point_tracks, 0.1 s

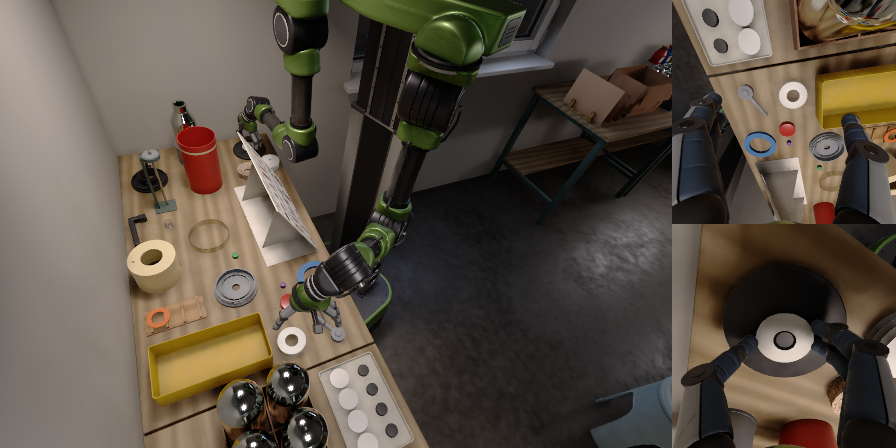R -393 -360 1630, -11 66 74, 82 48 -32, 58, tips 0 -38 145, 12 37 147, -12 38 147. L -68 237 870, -11 66 74, -98 6 -19, 126, tips 0 75 145, 12 -74 147, -12 -74 147. Base. Camera 1041, 11 -66 -74
0: (246.4, 120.6, 1.541)
1: (242.1, 140.3, 1.642)
2: (254.8, 147.3, 1.617)
3: (0.000, -0.038, 0.145)
4: (0.012, 0.037, 0.147)
5: (-0.012, 0.038, 0.147)
10: (309.5, 295.7, 0.781)
11: (276.4, 324.2, 0.857)
12: (336.4, 317.7, 0.884)
13: (0.000, 0.075, 0.145)
14: (0.012, -0.074, 0.147)
15: (-0.012, -0.074, 0.147)
base: (0.000, 0.000, 0.000)

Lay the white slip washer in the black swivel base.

0: (246.5, 121.8, 1.544)
1: (243.4, 141.9, 1.643)
2: (253.7, 147.7, 1.623)
3: (0.000, -0.034, 0.145)
4: (0.012, 0.032, 0.147)
5: (-0.012, 0.034, 0.146)
10: (309.4, 295.7, 0.781)
11: (276.4, 324.2, 0.856)
12: (336.3, 317.7, 0.884)
